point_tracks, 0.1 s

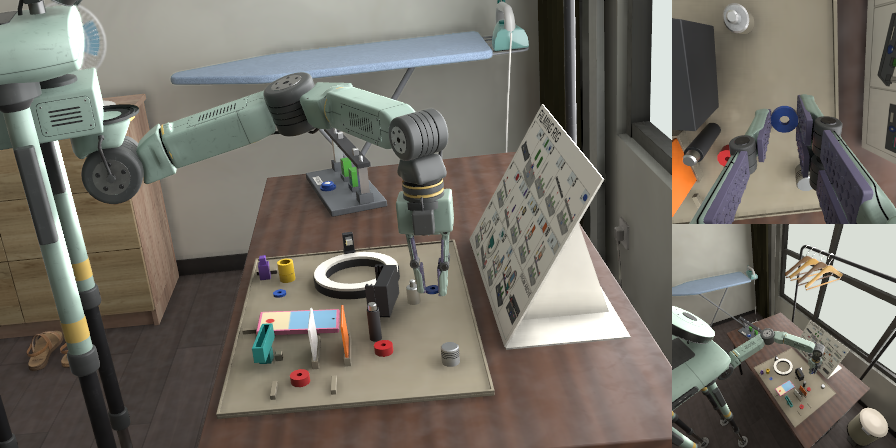R 154 91 1414, 12 92 37, 98 -5 -20, 22. Base. Camera 1497, -11 -92 -38
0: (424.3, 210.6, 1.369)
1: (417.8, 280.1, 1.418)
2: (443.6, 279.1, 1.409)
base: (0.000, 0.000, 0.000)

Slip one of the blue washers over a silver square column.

0: (415.3, 189.8, 1.408)
1: (411.1, 258.1, 1.455)
2: (431.4, 257.2, 1.449)
